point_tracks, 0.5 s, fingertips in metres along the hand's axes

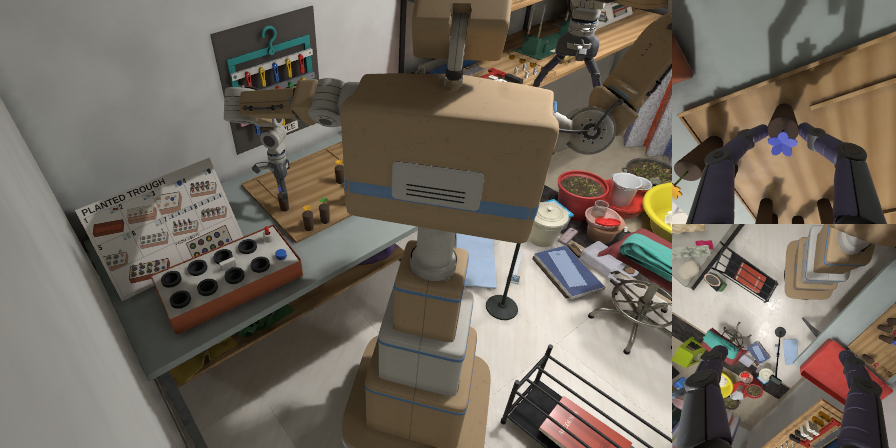R 579 -337 1241, 5 75 66, -95 -17 27, 126, tips 0 -74 146, 0 74 147. L -186 -105 1720, 5 75 66, -30 -62 73, 32, tips 0 24 147, 0 -25 147. Base. Camera 1127, -5 -75 -66
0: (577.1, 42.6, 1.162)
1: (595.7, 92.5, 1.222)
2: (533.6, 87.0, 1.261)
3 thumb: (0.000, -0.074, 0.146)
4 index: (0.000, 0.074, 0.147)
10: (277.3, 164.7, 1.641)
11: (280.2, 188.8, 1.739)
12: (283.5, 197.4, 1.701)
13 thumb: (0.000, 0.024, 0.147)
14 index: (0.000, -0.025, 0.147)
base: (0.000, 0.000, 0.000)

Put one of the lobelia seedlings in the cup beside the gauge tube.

0: (577.1, 42.5, 1.162)
1: (595.7, 92.5, 1.222)
2: (533.5, 86.9, 1.261)
10: (271.3, 153.4, 1.581)
11: (275.2, 180.3, 1.673)
12: (277.5, 186.2, 1.648)
13 thumb: (0.000, 0.010, 0.141)
14 index: (0.000, -0.003, 0.139)
